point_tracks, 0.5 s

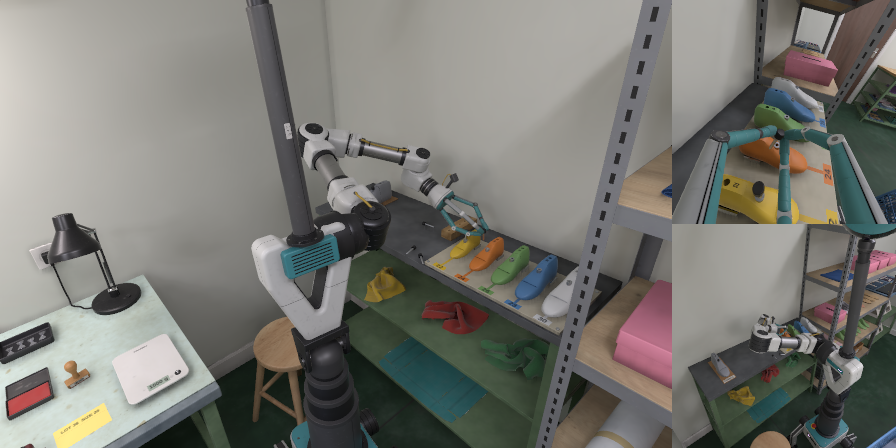R 456 22 1320, 66 66 -36, -75 56 -34, 7, tips 0 -18 200, 5 4 199, -5 4 198. Base. Camera 813, -9 -87 -49
0: (451.0, 205.5, 1.363)
1: (482.6, 227.7, 1.324)
2: (477.1, 232.6, 1.315)
3: (0.000, -0.018, 0.200)
4: (0.005, 0.004, 0.199)
5: (-0.005, 0.004, 0.198)
base: (0.000, 0.000, 0.000)

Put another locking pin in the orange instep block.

0: (454.4, 211.5, 1.353)
1: (487.3, 232.5, 1.310)
2: (484.2, 235.2, 1.298)
3: (0.000, -0.005, 0.196)
4: (-0.003, -0.007, 0.194)
5: (0.003, -0.006, 0.194)
